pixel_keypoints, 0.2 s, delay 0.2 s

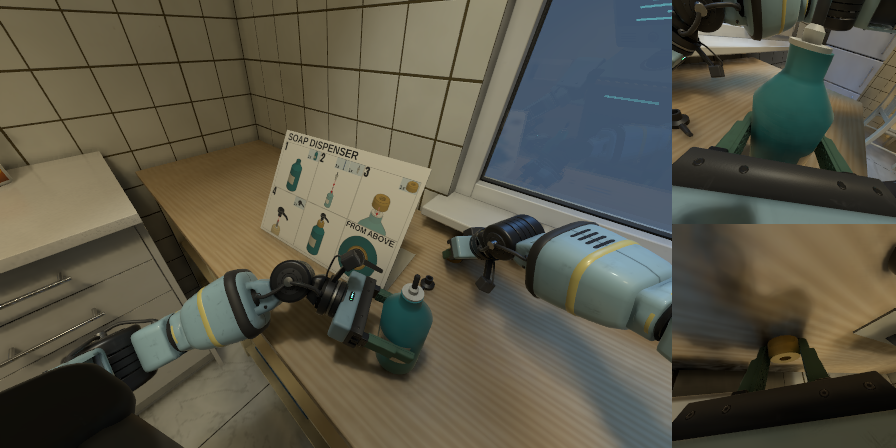R 314 80 653, -3 27 96, -100 1 -4, 40. L 118 177 414, 92 38 -9, -31 57 -76, 75. Base. Camera 472, 0 -80 -60

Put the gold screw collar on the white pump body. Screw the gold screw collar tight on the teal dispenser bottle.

R655494405630519420613527406 L504613500567695508572625493
